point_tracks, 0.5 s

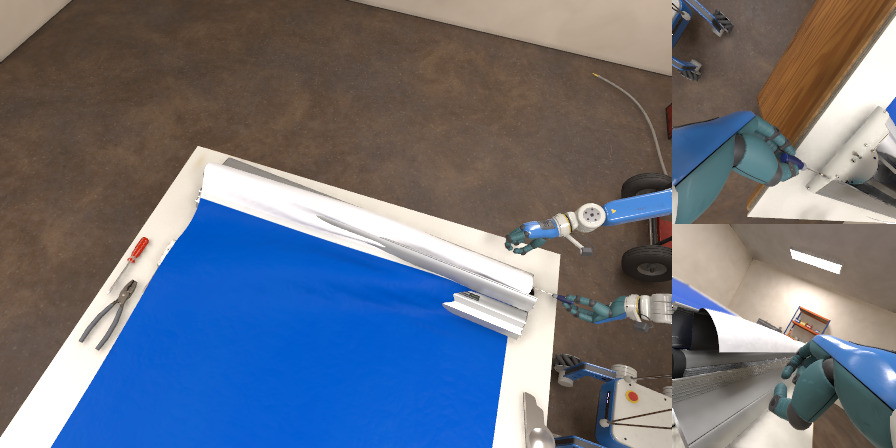R 496 77 1256, -57 62 54, -82 -36 -45, 2, tips 18 34 106, 18 60 108, 7 43 74. L 652 214 1229, -86 -37 35, -5 -63 -78, 7, tips 15 -36 125, 24 -59 125, 7 -57 125. Base. Camera 1161, 4 -52 -85
0: (543.6, 224.1, 1.190)
1: (511.3, 251.3, 1.261)
2: (506.3, 248.7, 1.251)
3: (0.018, 0.034, 0.106)
4: (0.018, 0.060, 0.108)
5: (0.007, 0.043, 0.074)
10: (615.2, 318.9, 1.187)
11: (570.5, 297.3, 1.219)
12: (566.8, 302.1, 1.240)
13: (0.015, -0.036, 0.125)
14: (0.024, -0.059, 0.125)
15: (0.007, -0.057, 0.125)
base: (0.000, 0.000, 0.000)

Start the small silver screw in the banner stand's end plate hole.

0: (543.2, 224.5, 1.190)
1: (510.9, 251.6, 1.261)
2: (505.9, 249.0, 1.251)
10: (616.8, 311.1, 1.189)
11: (569.2, 294.2, 1.232)
12: (567.6, 301.1, 1.230)
13: (0.017, -0.045, 0.121)
14: (0.023, -0.053, 0.123)
15: (0.006, -0.056, 0.125)
